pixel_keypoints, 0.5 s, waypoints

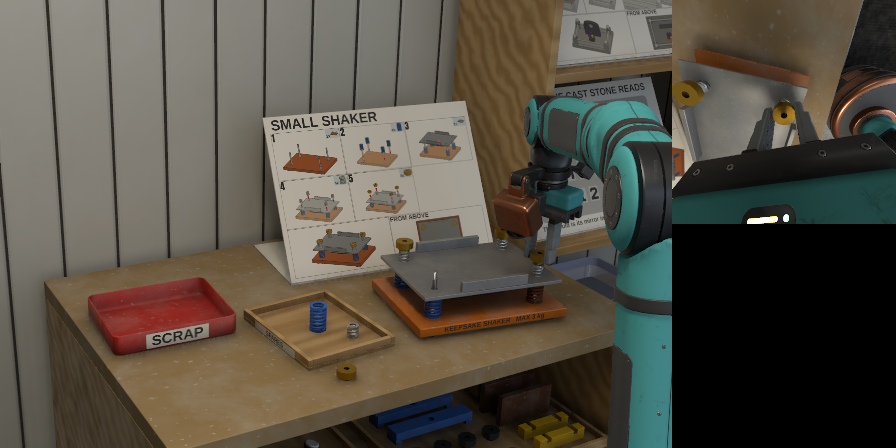R 337 48 1709, -3 93 36, 72 27 -63, 28. Camera 762, 3 -93 -36

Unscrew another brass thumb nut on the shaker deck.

R709439500695540492707542508
